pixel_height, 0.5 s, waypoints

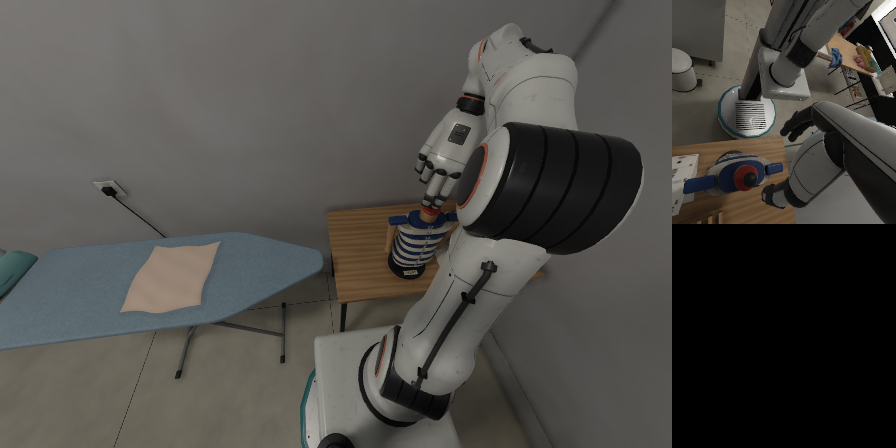R 293 412 488, 9 96 26, -52 27 -81, 101, tips 21 6 176, 34 128 178, 9 128 178, -14 57 94, -30 56 84. Base. Camera 921, 0 76 64, 100 0 0

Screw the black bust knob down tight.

R426202518498500501535t500478499i500520499m500522500r500500500l500500500 B500500500
